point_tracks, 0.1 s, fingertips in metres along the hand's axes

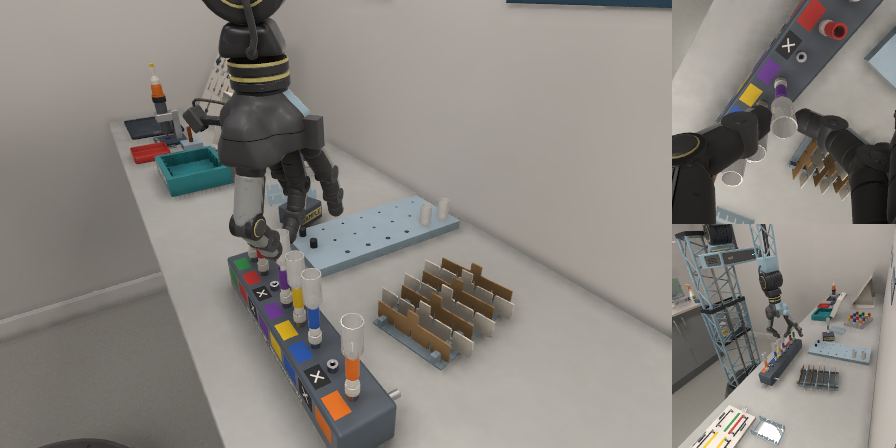R -68 13 512, 4 85 52, 42 -49 76, 15, tips 0 -21 175, 30 102 174, 0 18 177, -30 95 176. Base. Camera 434, -2 -87 -50
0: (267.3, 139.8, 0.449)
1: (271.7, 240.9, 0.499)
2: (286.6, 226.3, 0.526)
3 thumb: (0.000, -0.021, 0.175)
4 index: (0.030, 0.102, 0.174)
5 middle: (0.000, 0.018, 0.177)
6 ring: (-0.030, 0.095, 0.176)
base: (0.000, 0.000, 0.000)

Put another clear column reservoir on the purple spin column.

0: (267.8, 148.3, 0.454)
1: (275.3, 244.3, 0.509)
2: (283.9, 235.7, 0.525)
3 thumb: (0.000, -0.008, 0.170)
4 index: (0.030, 0.107, 0.170)
5 middle: (0.000, -0.003, 0.169)
